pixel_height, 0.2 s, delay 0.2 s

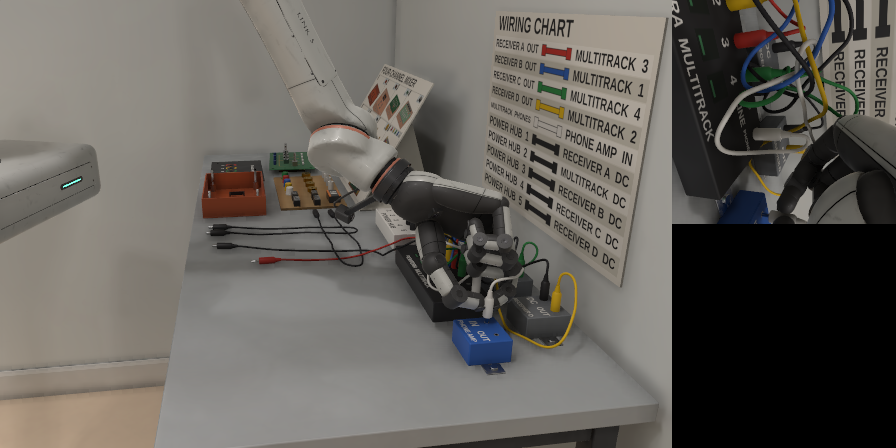R 195 369 703, 25 70 -67, 94 -2 33, 0, tips 22 54 155, 26 80 159, 9 64 90, -14 61 80, -31 59 73. Base. Camera 422, 0 34 94, 100 0 0

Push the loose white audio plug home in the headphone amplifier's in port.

R483320037500500501501t507531481i506469477m500500500r500500499l500500500
